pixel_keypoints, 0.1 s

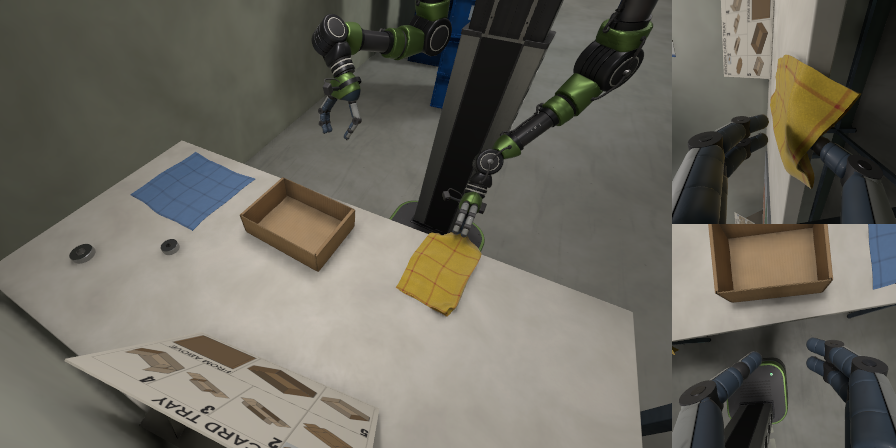R 4 -267 882, -17 83 53, -83 -41 38, 48, tips 0 -33 146, 12 33 147, -12 32 147. L 341 32 858, -47 77 -43, 10 53 84, 35, tips 0 27 145, 12 -25 146, -12 -25 147. Base. Camera 693, -2 -66 -76

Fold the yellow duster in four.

R508293500511366498490353502t500501500i500500500m500499500 L633469502618521498623510507t500494499i500504499m500504499 B500500500
